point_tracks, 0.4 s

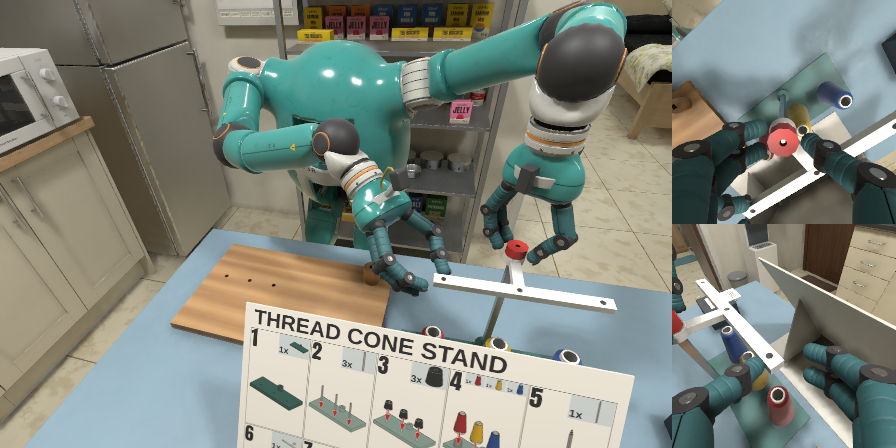R 124 68 488, 53 81 -24, -80 38 -47, 34, tips 0 -26 146, 12 25 147, -12 25 147. L 253 28 498, 5 80 60, 58 47 -67, 30, tips 0 24 146, 12 -23 147, -12 -23 147. Base. Camera 1409, -4 -80 -60
0: (377.2, 202.1, 0.517)
1: (439.7, 264.3, 0.501)
2: (412.6, 282.2, 0.476)
3: (0.000, -0.026, 0.146)
4: (0.012, 0.025, 0.147)
5: (-0.012, 0.025, 0.147)
10: (543.6, 166.1, 0.425)
11: (534.9, 253.0, 0.481)
12: (501.8, 234.8, 0.514)
13: (0.000, 0.024, 0.146)
14: (0.012, -0.023, 0.147)
15: (-0.012, -0.023, 0.147)
base: (0.000, 0.000, 0.000)

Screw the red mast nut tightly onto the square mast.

0: (377.3, 202.0, 0.517)
1: (439.8, 264.2, 0.501)
2: (412.7, 282.0, 0.476)
10: (543.9, 165.9, 0.425)
11: (537.0, 243.3, 0.496)
12: (499.4, 243.0, 0.500)
13: (0.000, 0.023, 0.146)
